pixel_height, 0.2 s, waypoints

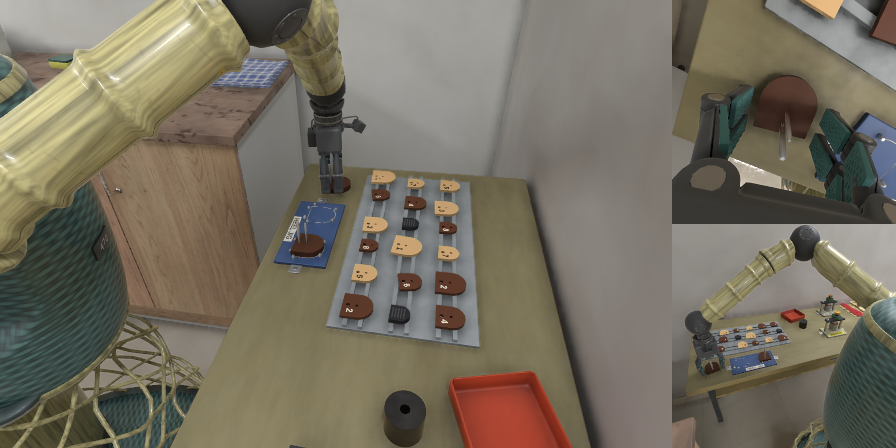R -31 571 924, 1 100 -1, 0 -1 -100, 73. Base. Camera 591, -2 61 79, 100 4 0

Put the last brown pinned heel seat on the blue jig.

R331177020500500500481 B500500500
